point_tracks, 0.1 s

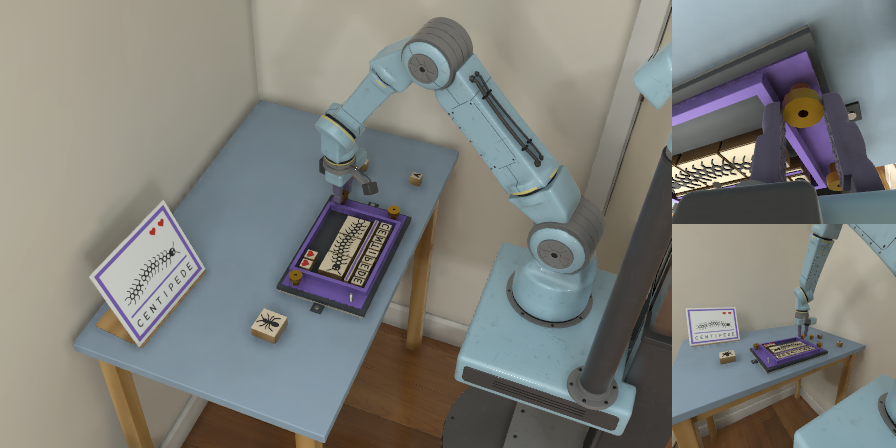R 8 -61 1842, 0 70 72, 55 -60 58, 25. Base. Camera 1331, 0 -70 -72
0: (338.8, 153.3, 1.755)
1: (332.8, 200.9, 1.828)
2: (344.3, 188.8, 1.855)
base: (0.000, 0.000, 0.000)

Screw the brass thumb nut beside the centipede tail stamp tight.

0: (336.6, 151.5, 1.761)
1: (332.3, 194.5, 1.844)
2: (340.7, 191.6, 1.850)
